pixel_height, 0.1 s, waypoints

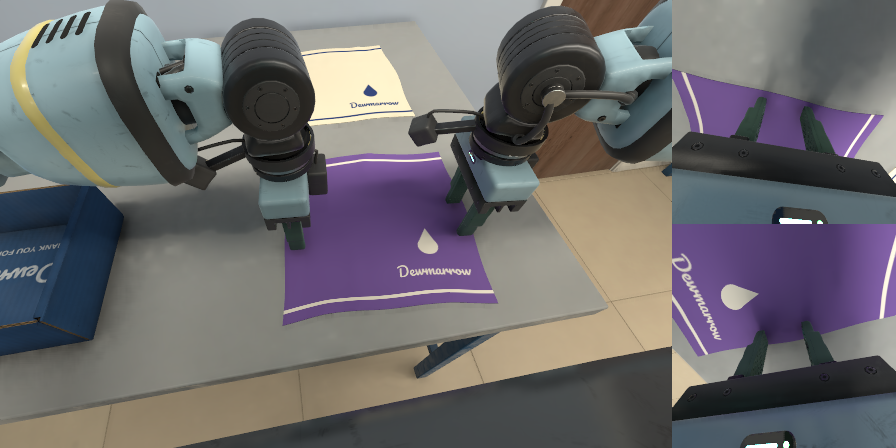R 176 351 257, 0 100 0, -8 0 100, 46. L -54 351 235, 1 100 0, -9 0 100, 46. Base. Head -10 56. Camera 365, 0 83 56, 100 0 0

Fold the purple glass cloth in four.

R459212010500499500494 L296225011500500500494 B500500501 E502500
